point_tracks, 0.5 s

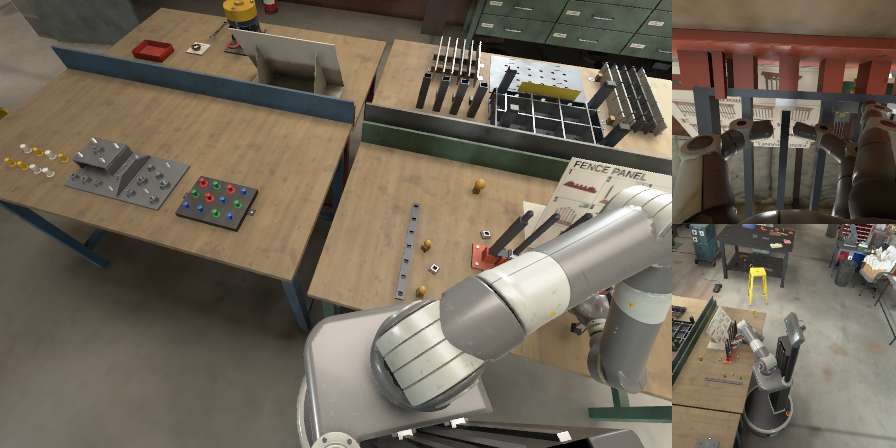R 692 128 855, 28 -67 69, -96 -25 15, 23, tips 0 -26 159, 30 107 171, 0 21 161, -30 95 176. Base. Head -10 58. Camera 890, 0 -53 -85
0: (593.7, 305.0, 0.772)
1: (589.1, 270.7, 0.852)
2: (572.5, 266.5, 0.858)
3: (0.000, -0.026, 0.159)
4: (0.030, 0.107, 0.171)
5: (0.000, 0.021, 0.161)
6: (-0.030, 0.095, 0.176)
base: (0.000, 0.000, 0.000)
head: (-0.176, 1.014)

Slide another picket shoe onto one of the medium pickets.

0: (594.0, 306.1, 0.768)
1: (592.8, 272.8, 0.846)
2: (571.1, 266.7, 0.854)
3: (0.000, -0.031, 0.158)
4: (0.030, 0.126, 0.156)
5: (0.000, 0.029, 0.160)
6: (-0.030, 0.119, 0.161)
